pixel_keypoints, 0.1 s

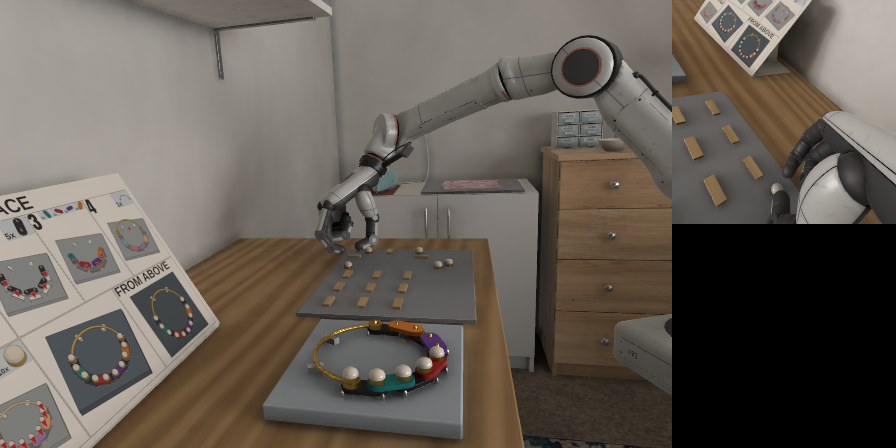R 31 65 1067, 11 99 2, -96 11 -25, 8, tips 24 45 154, 25 88 157, 9 61 105, -14 57 94, -30 55 85. Base. Camera 334, -6 -97 -22

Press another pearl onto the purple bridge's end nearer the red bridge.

R504468498515548497506551498t500500500i500500500m500500500r500500500l501500500 B500500500
